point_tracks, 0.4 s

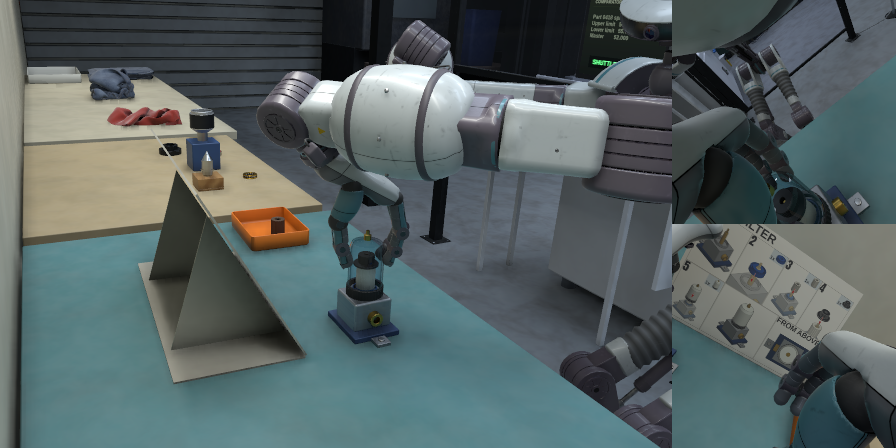R 50 -108 1178, -4 94 34, -95 7 -31, 47, tips 22 25 153, 34 92 155, 9 91 155. L 47 46 951, -5 93 36, -94 8 -32, 46, tips 26 -25 153, 33 -92 155, 7 -90 155. Camera 1293, 4 -94 -34
0: (364.8, 104.6, 1.137)
1: (377.0, 166.2, 1.189)
2: (344.8, 167.7, 1.168)
3: (0.022, 0.025, 0.153)
4: (0.034, 0.092, 0.155)
5: (0.009, 0.091, 0.155)
10: (370.4, 178.7, 0.908)
11: (345.3, 254.3, 0.941)
12: (384.6, 250.4, 0.962)
13: (0.026, -0.025, 0.153)
14: (0.033, -0.092, 0.155)
15: (0.007, -0.090, 0.155)

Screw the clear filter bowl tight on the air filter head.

0: (365.1, 104.2, 1.137)
1: (377.5, 166.0, 1.189)
2: (344.9, 167.4, 1.168)
3: (0.022, 0.024, 0.153)
10: (370.3, 177.6, 0.908)
11: (349.7, 252.2, 0.945)
12: (381.6, 251.7, 0.952)
13: (0.018, -0.052, 0.146)
14: (0.032, -0.075, 0.151)
15: (0.009, -0.076, 0.150)
